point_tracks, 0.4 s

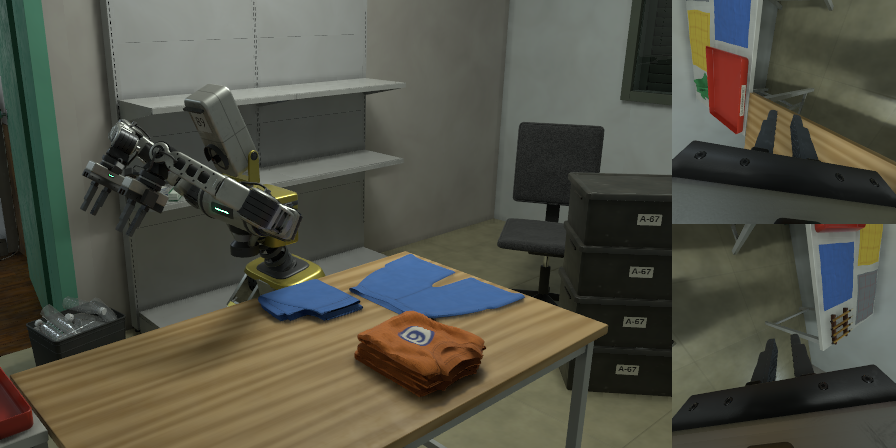R -680 -42 1908, -44 89 -10, -63 -38 -67, 20. L -527 13 1731, -44 89 -10, 63 38 67, 20. Base. Camera 778, 0 -95 -30
0: (109.0, 169.1, 1.919)
1: (94.9, 210.5, 1.921)
2: (82.2, 204.7, 1.894)
10: (147.0, 185.6, 1.743)
11: (131.3, 231.2, 1.744)
12: (117.8, 225.1, 1.717)
base: (0.000, 0.000, 0.000)

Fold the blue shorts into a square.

0: (109.3, 168.9, 1.920)
1: (95.1, 210.3, 1.921)
2: (82.5, 204.5, 1.894)
10: (147.3, 185.4, 1.743)
11: (131.5, 230.9, 1.745)
12: (118.1, 224.8, 1.718)
base: (-0.100, 0.000, -0.001)
